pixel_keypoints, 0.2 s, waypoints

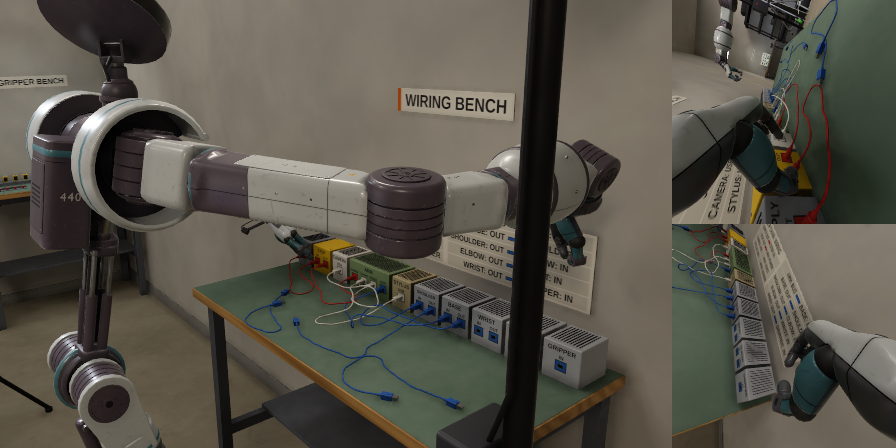R 496 79 1303, 22 94 25, 4 -27 96, 14, tips 24 34 133, 26 83 136, 9 55 93. L -104 105 2110, 65 70 29, -36 -6 93, 37, tips 25 -20 147, 22 -101 151, 9 -54 93. Base. Camera 739, -2 -96 -27

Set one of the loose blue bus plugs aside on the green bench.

R725474500733557502729551498t500499500i499499500m500500500 L445508500464542509474546490t498532505i499474502m500500500
